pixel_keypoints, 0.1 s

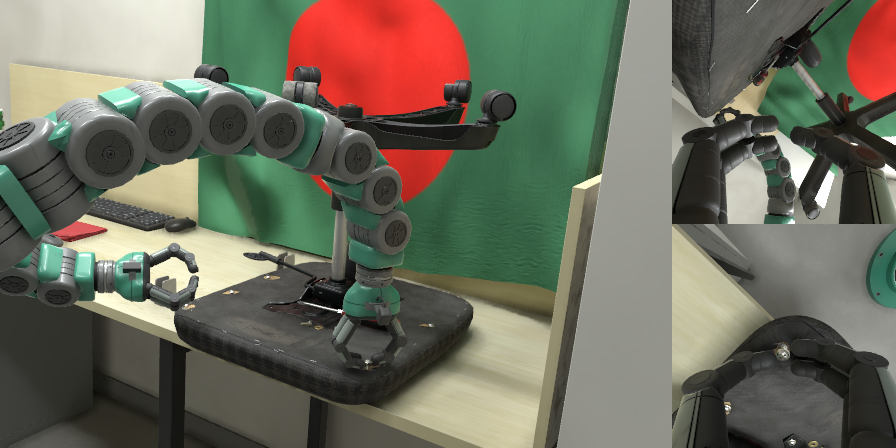R 51 235 1209, -7 97 25, -96 0 -27, 13, tips 0 -16 129, 12 15 130, -12 14 130. L -253 95 1336, 97 1 23, -11 -86 50, 11, tips 0 15 130, 12 -13 131, -12 -14 131. Camera 591, 7 -97 -25

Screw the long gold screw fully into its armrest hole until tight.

R535607501537707500521709501t500504500i500496500m500497500 L295576500362566499363585501t500500500i500500500m500500500
